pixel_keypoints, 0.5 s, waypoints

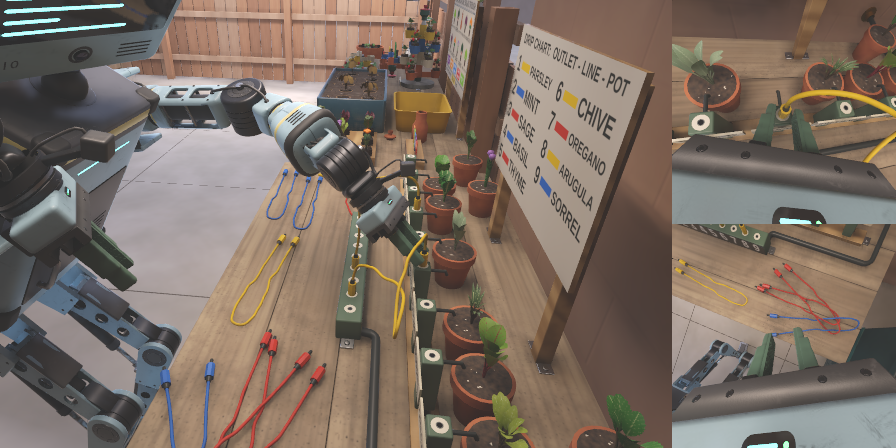R -249 53 505, 40 67 63, 46 45 -77, 27. L 148 53 783, 65 75 10, -40 46 -79, 24. Base. Camera 1370, 2 -86 -50

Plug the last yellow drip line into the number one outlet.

R201457500 L460371506498456516508440512 B500500500
